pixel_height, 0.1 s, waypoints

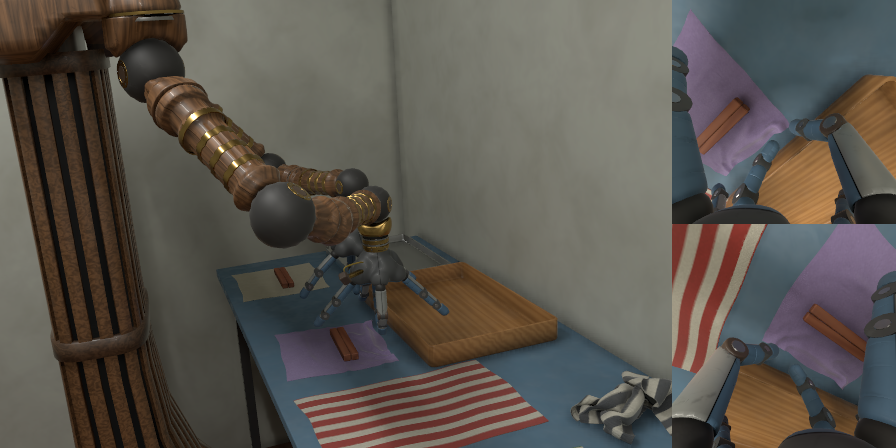R 52 641 1468, 0 100 0, -3 0 100, 28, tips 0 -24 179, 145 0 159, 0 24 179, -146 0 157. L 9 636 1667, -1 100 0, -25 0 97, 28, tips 0 24 179, 146 0 157, 0 -24 178, -144 0 160. Base. Camera 725, -2 26 97, 100 8 0

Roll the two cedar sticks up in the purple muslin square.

R382322084500491500501t500499501i502500499m500500500r500500500 L360292087500500499501t500500501i500500500m500500500r497500497
